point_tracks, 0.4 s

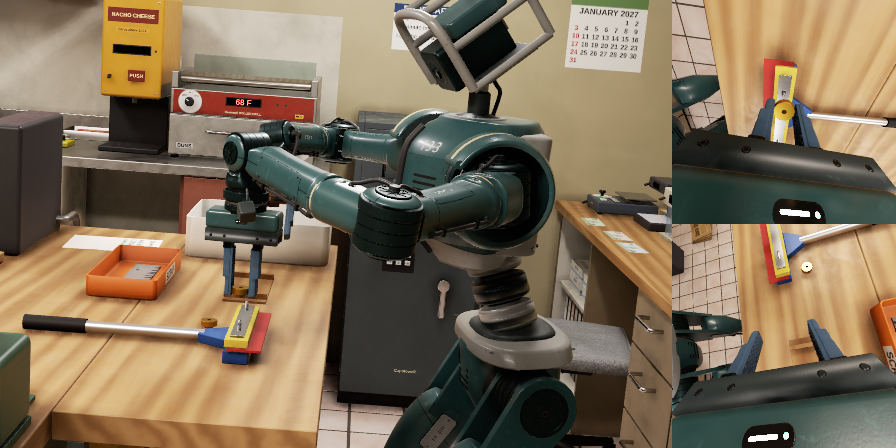R -127 12 1992, -6 86 -51, -100 -7 0, 64. L -145 97 1670, -7 98 18, -99 -9 12, 26. Base. Camera 518, 7 -98 -18
0: (271.5, 174.5, 2.053)
1: (288.5, 230.9, 1.992)
2: (242.7, 227.7, 1.992)
10: (244.4, 209.4, 1.649)
11: (225.4, 284.9, 1.673)
12: (254.9, 287.9, 1.668)
base: (0.000, 0.000, 0.000)

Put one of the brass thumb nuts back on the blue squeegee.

0: (271.6, 174.3, 2.053)
1: (288.5, 230.6, 1.991)
2: (242.7, 227.4, 1.991)
10: (244.7, 211.3, 1.649)
11: (229.1, 287.1, 1.673)
12: (252.3, 289.4, 1.669)
